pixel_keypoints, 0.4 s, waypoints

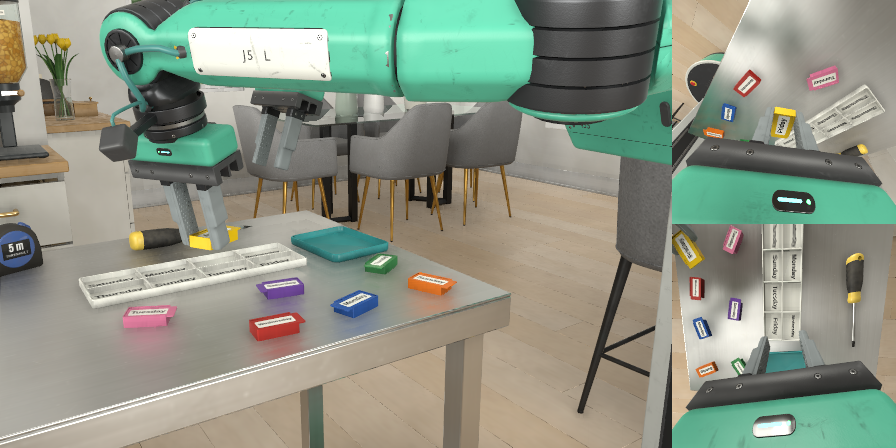R -93 -94 896, -25 97 2, -65 -18 73, 44. L -143 11 674, 13 87 47, -89 -11 45, 30. Camera 287, -2 -97 -26

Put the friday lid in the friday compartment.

R479326465470448438434441429 L375340625388477611412482616
